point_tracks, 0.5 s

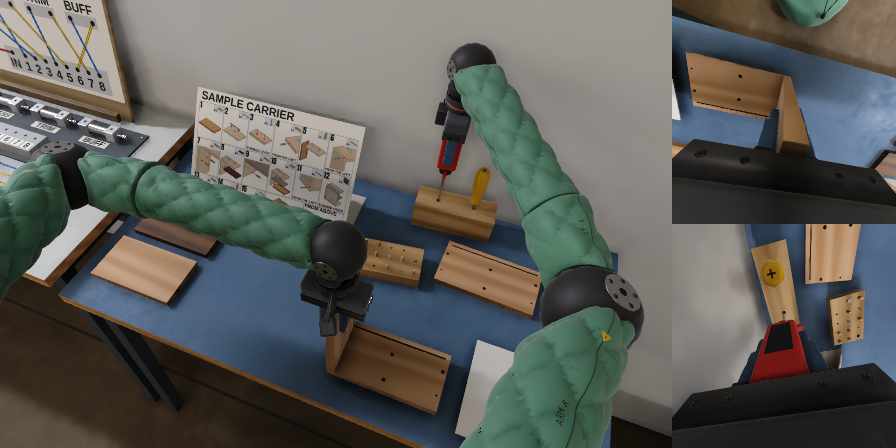R 249 -156 1063, -2 65 76, -30 72 -62, 42. L 1 174 861, 0 65 76, -93 -28 24, 16. Base. Camera 931, 0 -65 -76
0: (460.4, 106.1, 0.972)
1: (450.8, 143.0, 1.082)
2: (446.5, 160.7, 1.044)
10: (336.1, 283.4, 0.769)
11: (326.5, 317.5, 0.865)
12: (345.3, 324.3, 0.856)
base: (0.000, 0.000, 0.000)

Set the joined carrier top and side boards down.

0: (454.8, 128.9, 1.014)
1: (446.1, 163.3, 1.122)
2: (442.5, 178.3, 1.090)
10: (335.4, 282.7, 0.767)
11: (330.7, 318.5, 0.861)
12: (341.2, 322.2, 0.856)
